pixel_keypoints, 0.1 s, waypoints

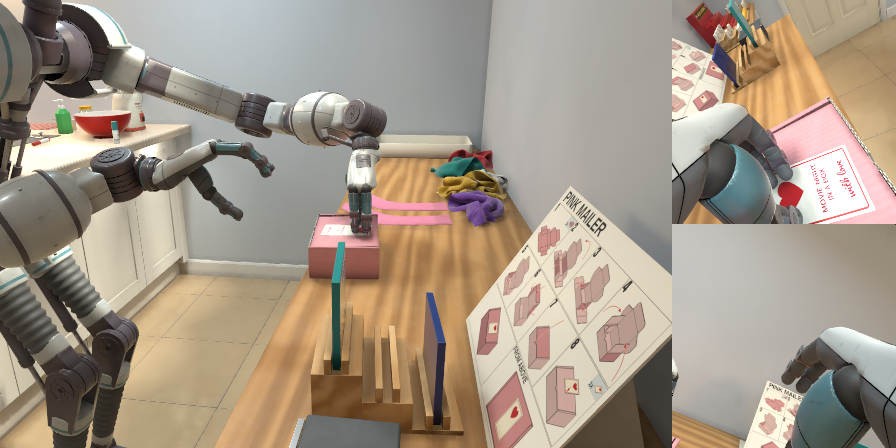R -167 -65 979, 82 55 15, 55 -72 -42, 95, tips 21 0 153, 30 115 155, 6 115 154. L 53 -5 1215, 0 93 38, -3 -38 93, 31, tips 21 -32 153, 30 -83 154, 6 -83 154. Base. Camera 476, -1 -95 -32

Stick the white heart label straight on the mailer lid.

R360395500400479499427416501t500501500i500500500m500500500 L524426501522490504524504499t500499500i500498501m500499501 B500500500
